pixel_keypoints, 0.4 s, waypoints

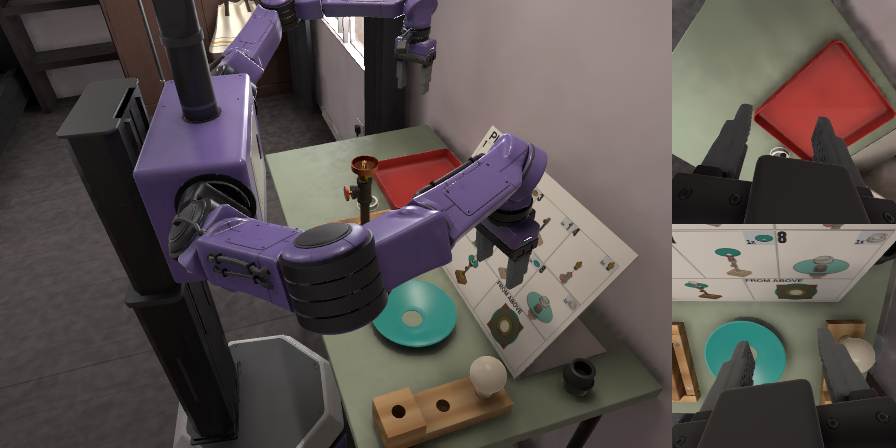R 273 70 802, 15 71 69, 45 57 -69, 62. L 204 -366 1266, 5 76 65, 77 38 -51, 59. Base. Camera 1545, -5 -76 -65

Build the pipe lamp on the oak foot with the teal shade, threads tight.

R730578424687625432741654459 L578224500588298500563287500 B500500500
